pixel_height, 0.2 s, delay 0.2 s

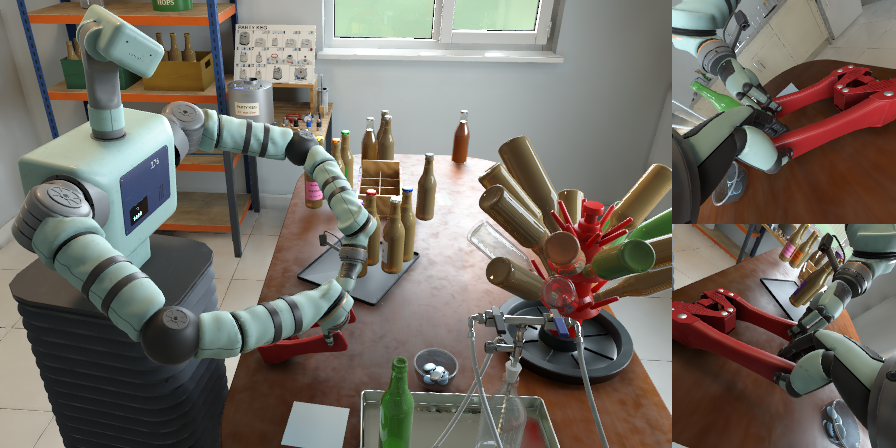R -13 801 916, -8 100 2, 29 0 96, 10, tips 11 34 101, 21 57 106, 5 58 107. L 9 803 1024, -9 100 -4, 11 5 99, 10, tips 10 -36 100, 20 -58 106, 7 -59 107. Base. Camera 899, 0 49 87, 100 0 0

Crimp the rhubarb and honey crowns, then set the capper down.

R332357049503500523490t502524485i498486496m500485494 L342326047505500523490t505477486i498515496m499514495 B500500500
